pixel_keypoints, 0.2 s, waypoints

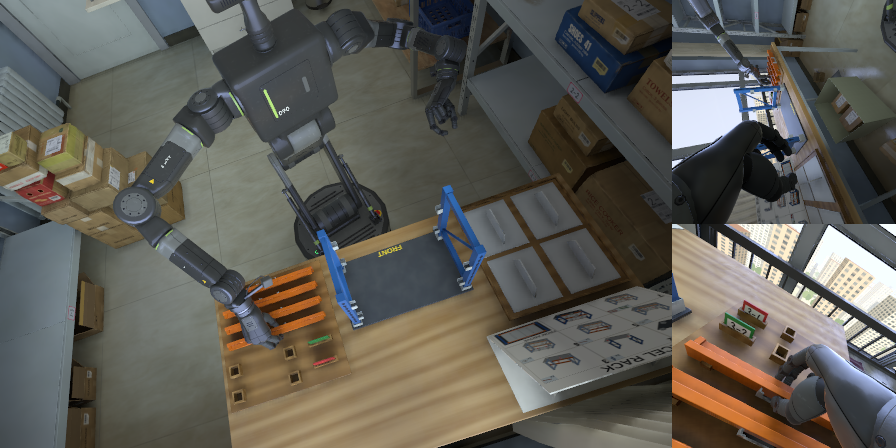R -177 320 1057, 35 37 86, 27 84 -47, 19, tips 15 29 124, 24 62 126, 6 63 125, -10 41 66, -22 40 59. L 345 -294 1088, 51 83 21, 84 -54 8, 24, tips 15 -27 124, 24 -67 125, 6 -66 125, -10 -40 66, -21 -39 60. Base. Camera 1069, -19 -43 -88

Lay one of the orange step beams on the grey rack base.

R418651500439653496440664503t501514497i499495498m500495498r500500498l501500497 L593303500615351500606360500t500500500i500500500m501500500r499500500l501500500 B500500500
